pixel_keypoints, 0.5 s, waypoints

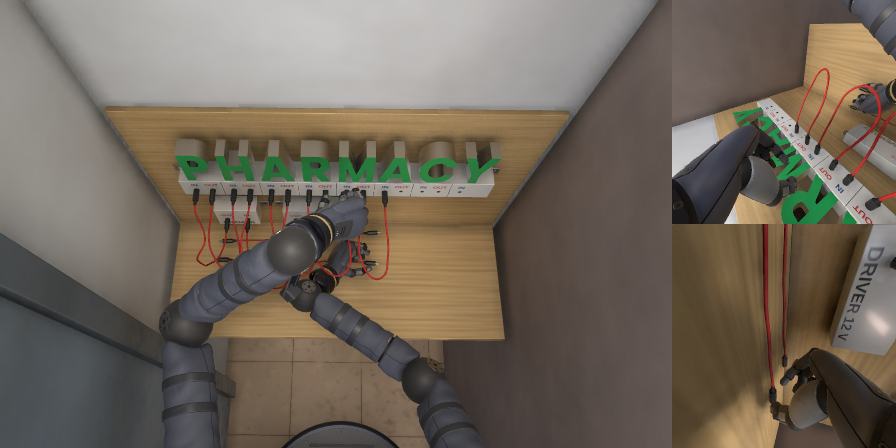R 76 92 1334, 82 14 56, -7 -94 33, 14, tips 15 27 124, 15 68 125, 6 43 74, -10 40 66, -21 39 59. L 3 -41 980, -15 -54 83, -96 -11 -25, 11, tips 15 -29 124, 15 -65 125, 7 -43 74, -10 -41 66, -22 -39 59. Base. Camera 1287, 0 -39 -92

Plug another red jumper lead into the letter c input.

R490547509529562509528549506t500508500i500491500m500500500r500500500l500500499 L511520501492464500510468501t500500500i500500500m500500499r500500500l500500500 B500500500
